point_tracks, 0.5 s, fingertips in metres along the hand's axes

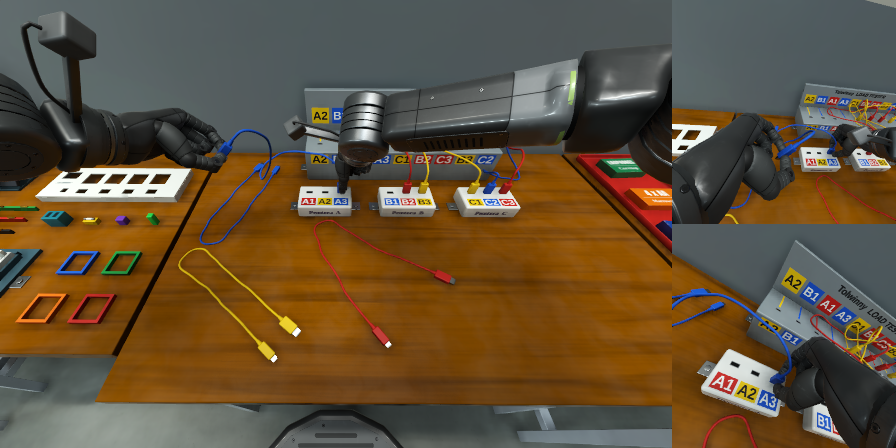R 16 -88 551, -10 63 77, 10 -76 64, 4, tips 15 34 124, 16 61 125, 7 44 63, -10 43 57, -22 42 51. L -171 -103 393, 69 33 65, 23 74 -63, 0, tips 18 -35 107, 19 -55 108, 6 -45 63, -10 -43 56, -22 -42 51. Base. Head 0 36. Camera 423, 0 -65 -76
0: (350.2, 134.5, 0.458)
1: (341.6, 187.1, 0.543)
2: (342.5, 179.9, 0.558)
3 thumb: (0.015, 0.034, 0.124)
4 index: (0.016, 0.061, 0.125)
5 middle: (0.007, 0.044, 0.063)
6 ring: (-0.010, 0.043, 0.057)
7 little: (-0.022, 0.042, 0.051)
10: (135.3, 110.2, 0.315)
11: (226.6, 161.4, 0.386)
12: (227.1, 154.1, 0.399)
13 thumb: (0.018, -0.035, 0.107)
14 index: (0.019, -0.055, 0.108)
15 middle: (0.006, -0.045, 0.063)
16 ring: (-0.010, -0.043, 0.056)
17 little: (-0.022, -0.042, 0.051)
base: (0.000, 0.000, 0.000)
head: (0.000, 0.627)

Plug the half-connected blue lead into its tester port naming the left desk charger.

0: (352.8, 93.4, 0.403)
1: (342.7, 160.0, 0.486)
2: (343.8, 151.1, 0.505)
3 thumb: (0.015, 0.029, 0.125)
4 index: (0.015, 0.065, 0.125)
5 middle: (0.007, 0.043, 0.071)
6 ring: (-0.010, 0.041, 0.064)
7 little: (-0.022, 0.041, 0.057)
10: (173.2, 114.9, 0.318)
11: (257.1, 163.4, 0.392)
12: (256.2, 156.1, 0.404)
13 thumb: (0.019, -0.045, 0.102)
14 index: (0.021, -0.045, 0.101)
16 ring: (-0.010, -0.044, 0.056)
head: (-0.003, 0.627)
